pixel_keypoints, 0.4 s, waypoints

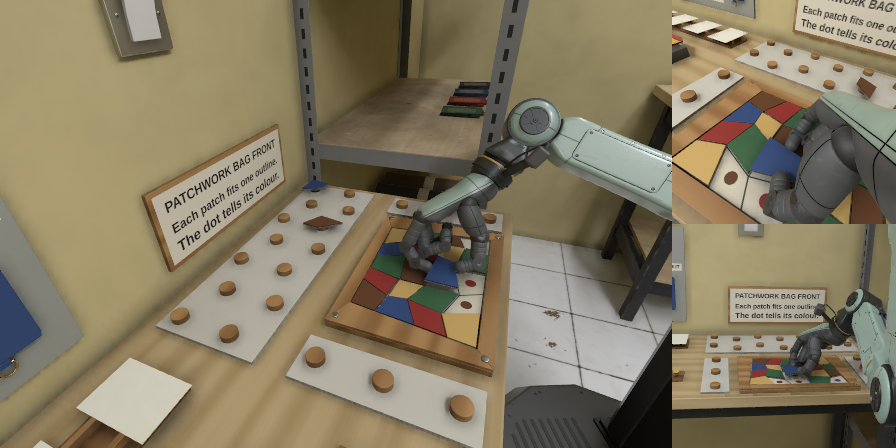R 172 80 576, 0 100 6, -97 -2 26, 18, tips 23 30 129, 23 82 130, 8 53 78, -13 51 69. Base. Camera 384, -4 -85 -53

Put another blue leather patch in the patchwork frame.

R607461500620573499592571501t500499500i500501500m500500500r500500500 B500500500
